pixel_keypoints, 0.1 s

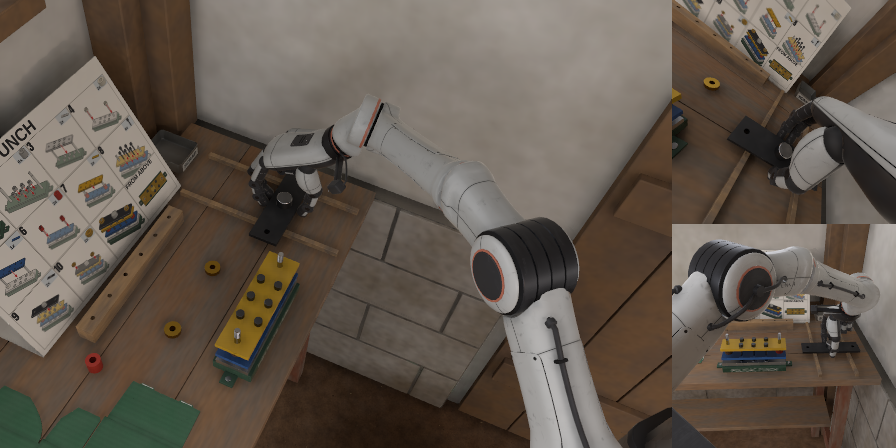R -104 -45 1265, -14 61 78, -92 -37 12, 57, tips 21 27 176, 34 105 178, 9 105 178, -15 61 79, -31 59 72. Base. Camera 997, 12 -61 -78

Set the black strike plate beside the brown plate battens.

R453404500467477500428454500t500495500i500506500m500505500r500499502l500499502
